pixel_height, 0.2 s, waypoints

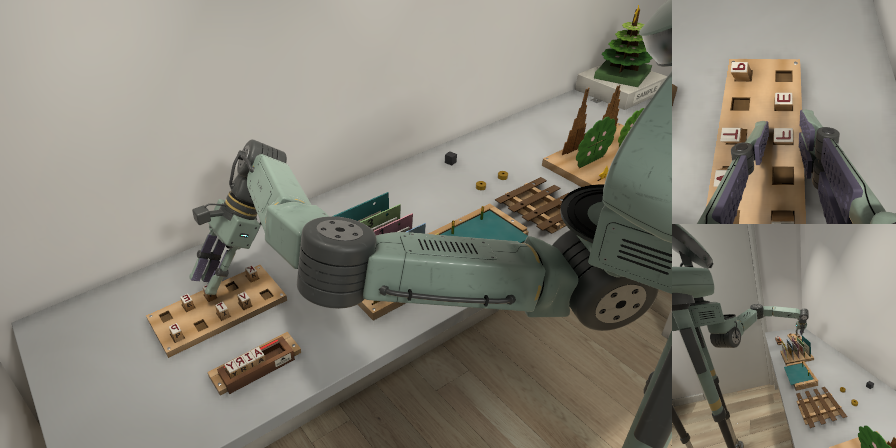R -287 758 835, -49 81 -32, -54 0 84, 33. Base. Camera 814, -4 61 79, 100 6 0

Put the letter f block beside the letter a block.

R208280051500500499494 B500500500
